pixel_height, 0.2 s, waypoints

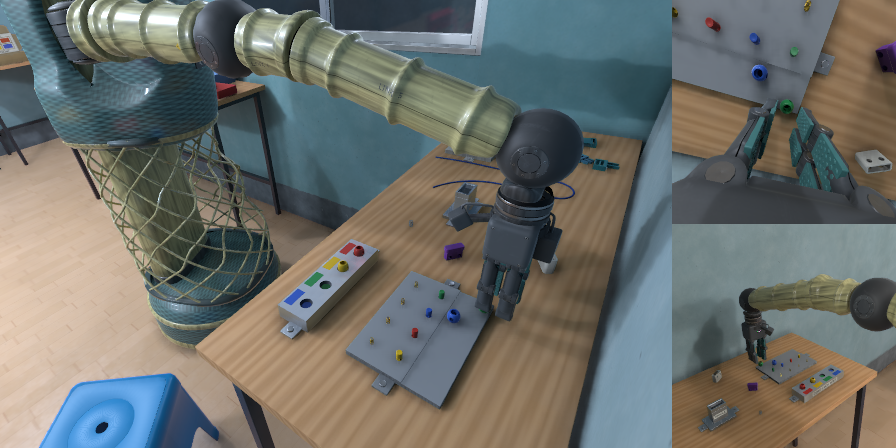R 212 415 392, 0 100 0, 60 0 80, 28. Camera 465, -4 57 82, 100 7 0

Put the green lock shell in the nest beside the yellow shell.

R498298044
